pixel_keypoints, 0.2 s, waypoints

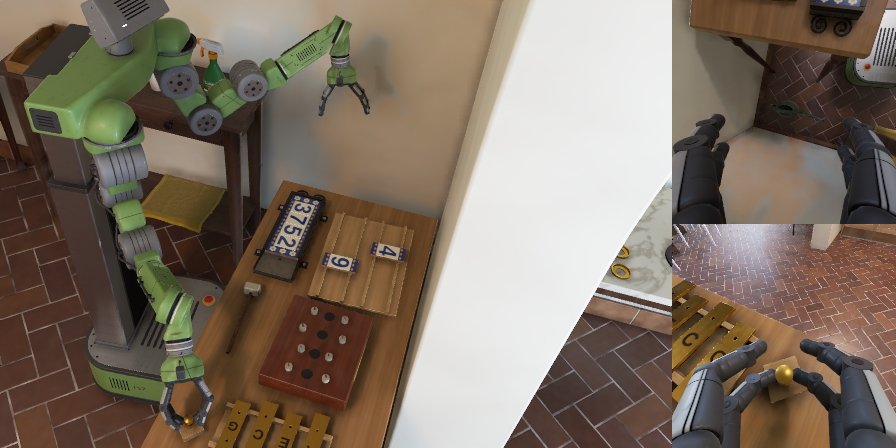R -330 438 1436, 12 99 -1, -97 12 -22, 36, tips 18 -26 147, 18 26 147, -18 16 145, -18 -16 144. L 27 -371 2073, 8 83 56, -99 1 12, 126, tips 18 74 147, 18 -74 147, -18 -74 147, -18 74 147. Base. Camera 2209, 8 -70 -71

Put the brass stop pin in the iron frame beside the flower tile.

R347706494364782493342789494t500500500i500500500m500482491r500519491 L504274500 B500500500
